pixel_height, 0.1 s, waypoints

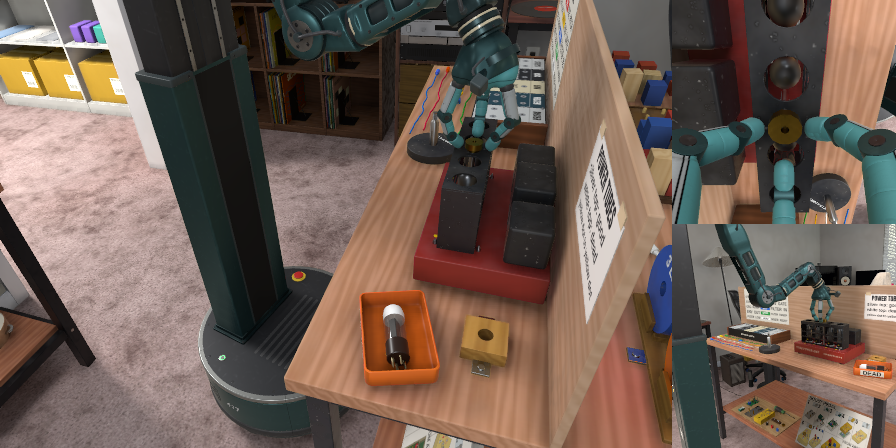R 205 366 694, 0 100 0, -65 0 76, 40, tips 0 -28 152, 25 15 152, -24 14 153. Camera 558, -4 61 79, 100 6 0

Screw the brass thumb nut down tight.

R474140191500502500499t500500500i499499500m501499500
